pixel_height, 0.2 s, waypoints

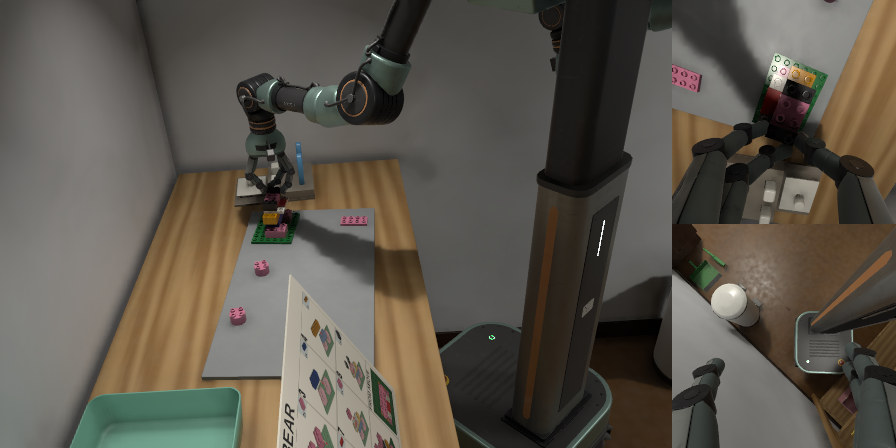R 545 635 1433, 27 94 -21, -69 3 -72, 126, tips 0 -75 146, 12 74 147, -12 74 147. L -202 728 1308, 1 100 0, -98 1 -21, 11, tips 0 18 145, 12 -23 147, -12 3 142. Base. Camera 839, -4 54 84, 100 7 0

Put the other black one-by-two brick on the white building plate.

R580108204 L271187107500500500489t500487495i500520493m500501499
